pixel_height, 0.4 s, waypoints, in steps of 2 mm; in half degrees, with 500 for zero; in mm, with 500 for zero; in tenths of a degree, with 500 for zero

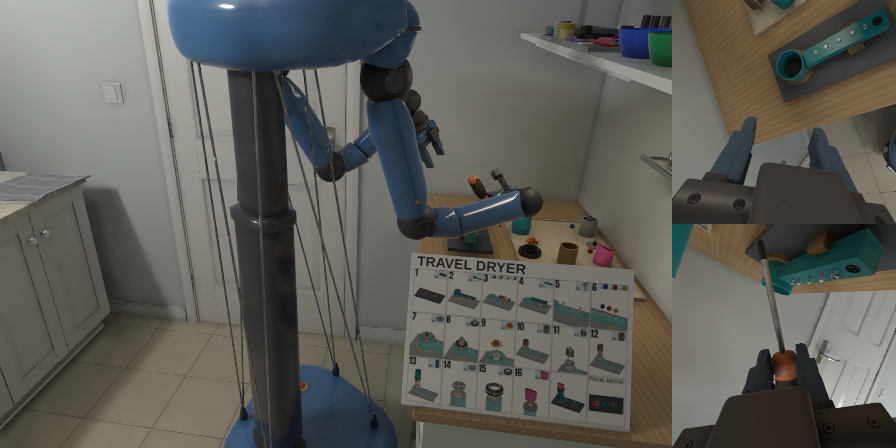R 466 558 1385, -19 35 92, -78 52 -36, 26. L 332 475 1560, 46 87 16, -61 44 -66, 58. Base. Camera 1547, 0 42 91, 100 0 0

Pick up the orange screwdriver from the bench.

R485199495501500500474 L460162552506540492500 B500500500
